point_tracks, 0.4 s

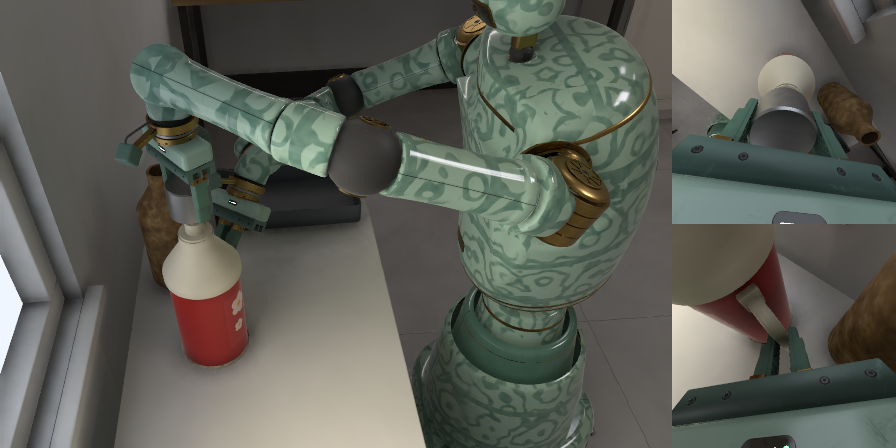R -216 63 1218, -36 93 2, -86 -34 38, 13. L -222 -33 994, 1 77 64, -68 -47 57, 67. Base. Camera 1688, 0 -75 -66
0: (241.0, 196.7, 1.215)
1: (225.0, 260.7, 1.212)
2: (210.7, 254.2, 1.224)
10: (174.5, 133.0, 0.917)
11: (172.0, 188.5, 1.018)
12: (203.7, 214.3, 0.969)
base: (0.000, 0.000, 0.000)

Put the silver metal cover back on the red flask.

0: (241.2, 197.0, 1.215)
1: (222.3, 259.7, 1.214)
2: (213.5, 255.7, 1.222)
10: (174.7, 134.7, 0.924)
11: (173.7, 190.8, 1.023)
12: (201.6, 213.7, 0.979)
